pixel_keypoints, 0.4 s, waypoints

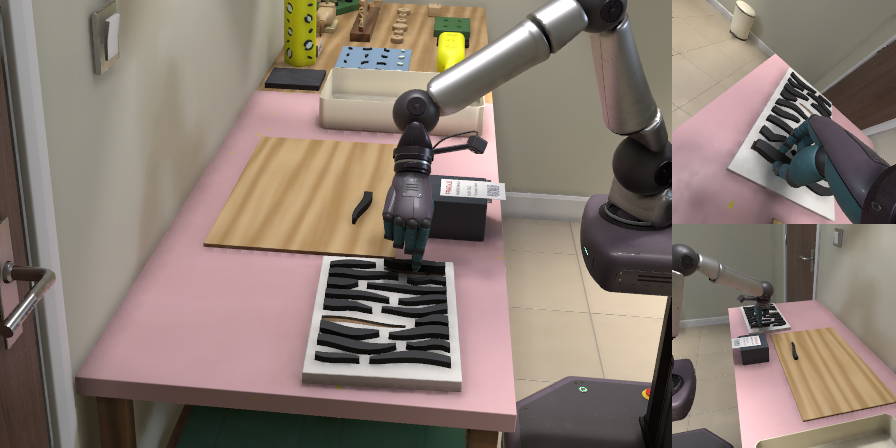R 129 56 1612, -2 90 43, -10 43 -90, 5, tips 15 34 124, 15 61 125, 6 45 63, -10 43 56, -22 42 51. Base. Camera 774, 2 -91 -42

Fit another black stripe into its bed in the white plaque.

R583459503579556502578565505t501510497i501491497m500500500r500499500l500500500
